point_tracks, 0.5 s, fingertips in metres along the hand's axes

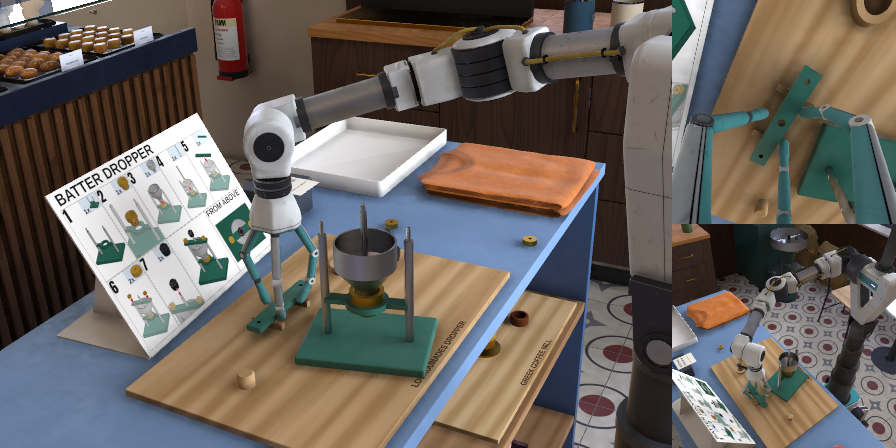R -90 132 1418, 4 90 43, 87 18 -46, 51, tips 0 -32 199, 28 16 199, -28 16 199. Base. Camera 765, -5 -90 -43
0: (276.2, 237.7, 1.367)
1: (263.9, 296.9, 1.435)
2: (299.4, 306.1, 1.402)
3 thumb: (0.000, -0.032, 0.199)
4 index: (0.028, 0.016, 0.199)
5 middle: (-0.028, 0.016, 0.199)
base: (0.000, 0.000, 0.000)

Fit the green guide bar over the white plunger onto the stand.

0: (276.9, 238.1, 1.367)
1: (264.4, 297.1, 1.436)
2: (300.0, 306.5, 1.403)
3 thumb: (0.000, -0.031, 0.199)
5 middle: (-0.027, 0.016, 0.199)
